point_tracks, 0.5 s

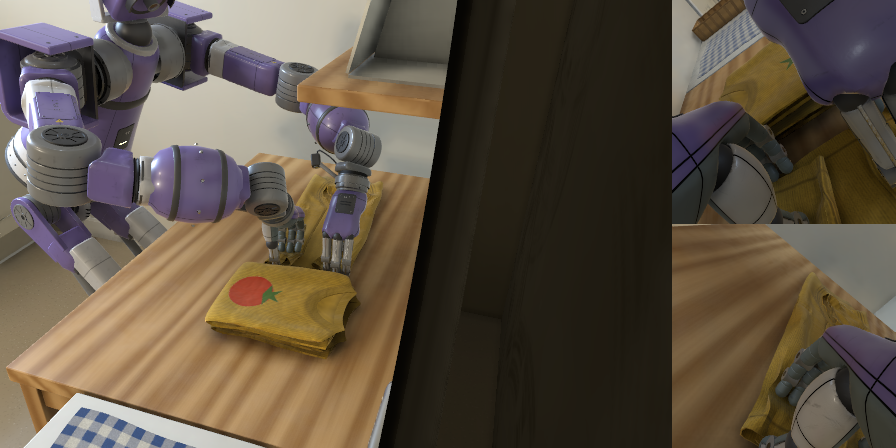R -107 57 1066, -2 85 52, 22 -51 83, 38, tips 15 20 124, 21 73 125, 4 73 125, -12 74 121. L -2 73 1047, -3 87 50, 22 -48 85, 38, tips 15 -20 124, 21 -73 125, 4 -73 125, -13 -74 122. Base. Camera 592, 3 -87 -49
0: (277.3, 198.1, 1.003)
1: (274.9, 261.0, 1.042)
2: (284.0, 244.5, 1.090)
3: (0.015, 0.020, 0.124)
4: (0.021, 0.073, 0.125)
5: (0.004, 0.073, 0.125)
6: (-0.012, 0.074, 0.121)
10: (336.1, 205.4, 0.987)
11: (337.4, 253.2, 1.072)
12: (330.7, 269.7, 1.022)
13: (0.015, -0.020, 0.124)
14: (0.021, -0.073, 0.125)
15: (0.004, -0.073, 0.125)
16: (-0.013, -0.074, 0.122)
base: (0.000, 0.000, 0.000)

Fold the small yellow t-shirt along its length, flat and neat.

0: (277.8, 199.1, 1.005)
1: (276.1, 259.9, 1.050)
2: (283.9, 245.3, 1.091)
3: (0.015, 0.025, 0.124)
4: (0.021, 0.069, 0.125)
5: (0.004, 0.069, 0.125)
6: (-0.012, 0.070, 0.121)
10: (336.4, 205.5, 0.992)
11: (337.2, 254.3, 1.072)
12: (331.7, 268.2, 1.030)
13: (0.015, -0.025, 0.124)
14: (0.021, -0.068, 0.125)
15: (0.004, -0.068, 0.125)
16: (-0.013, -0.069, 0.122)
